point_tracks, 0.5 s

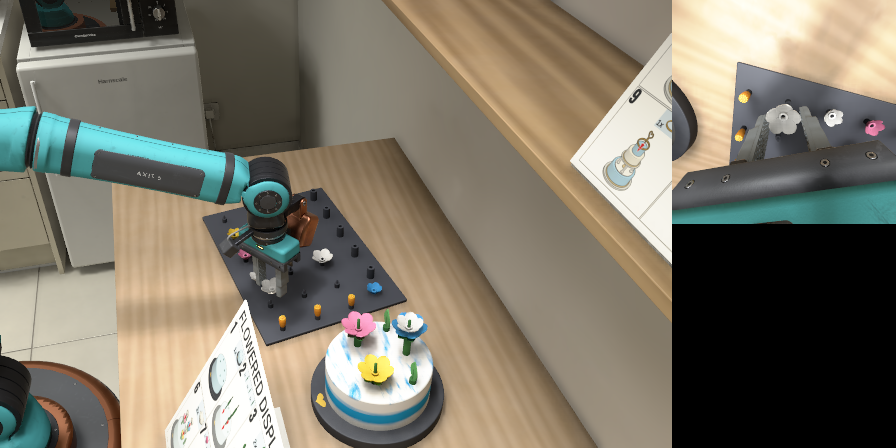R -123 114 1337, -2 79 61, -79 -38 48, 41. Camera 982, 1 -79 -61
0: (267.6, 233.6, 1.264)
1: (282.5, 289.7, 1.323)
2: (258.4, 276.0, 1.352)

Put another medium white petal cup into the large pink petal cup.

0: (307.1, 229.7, 1.158)
1: (321.0, 290.5, 1.217)
2: (294.9, 276.4, 1.245)
